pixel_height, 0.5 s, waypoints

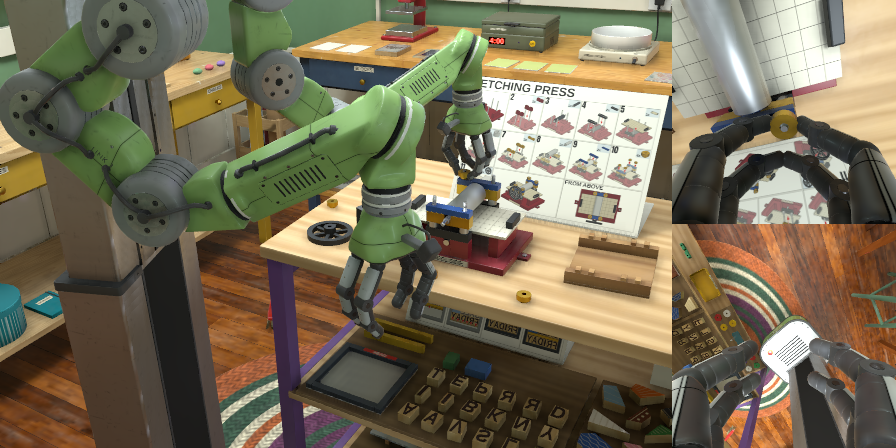R 47 519 809, 0 100 0, -81 0 -59, 48, tips 18 -32 146, 18 32 147, -18 32 146, -18 -32 147. L 261 583 1459, 8 99 8, -67 0 74, 17, tips 19 16 145, 18 -17 145, -18 -5 141, -18 5 141. Base. Camera 715, -2 43 90, 100 4 0

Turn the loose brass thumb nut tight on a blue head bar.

R387312196500500500501t500499500i500500500m500500500r500500500 L472171132499627500485t500475487i500536480m500523485r500477485 B500500500
